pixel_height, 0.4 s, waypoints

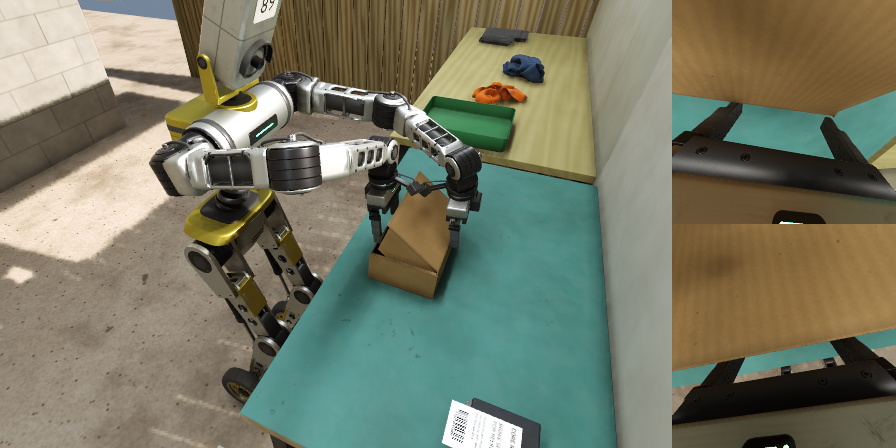R 121 647 758, 12 99 -6, -44 0 -90, 110. L 306 648 753, 19 97 16, 37 -22 90, 110. Base. Camera 745, -1 65 76, 100 1 0

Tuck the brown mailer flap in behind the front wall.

R386225090500500500500 L458224097500501501501 B501500500
